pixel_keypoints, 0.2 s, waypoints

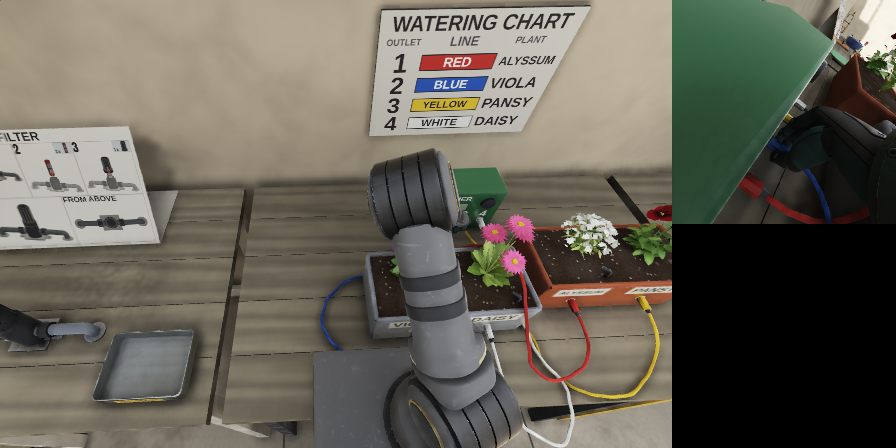R 284 11 831, -12 39 91, 99 0 13, 8, tips 11 30 104, 19 52 105, 5 51 105. Base. Head -3 53. Camera 1558, 0 -60 -80

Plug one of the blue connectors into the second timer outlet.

R628473504603503504610503503t501519492i499489496m500491495
